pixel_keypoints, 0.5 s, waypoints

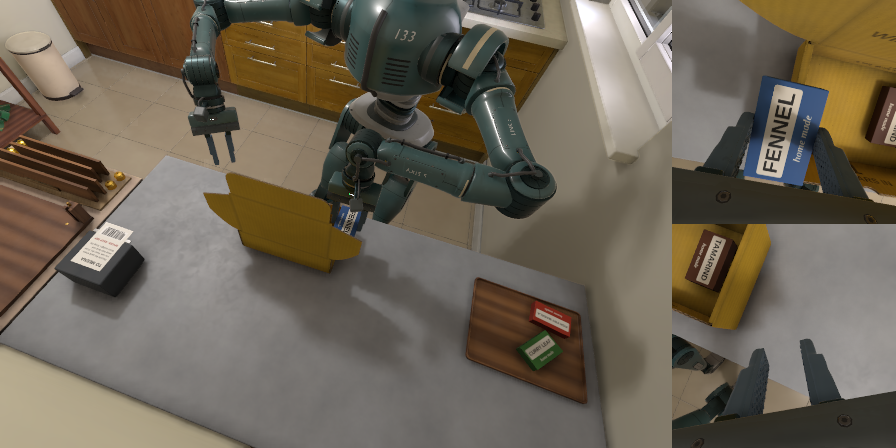R -293 -172 830, 5 84 54, -95 21 -23, 30. L 28 -6 771, -13 68 72, -95 -30 11, 54. Base. Camera 762, 8 -55 -83

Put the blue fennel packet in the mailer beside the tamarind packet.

R376330500398399500378403500 L480435523463485519488497521 B500500500
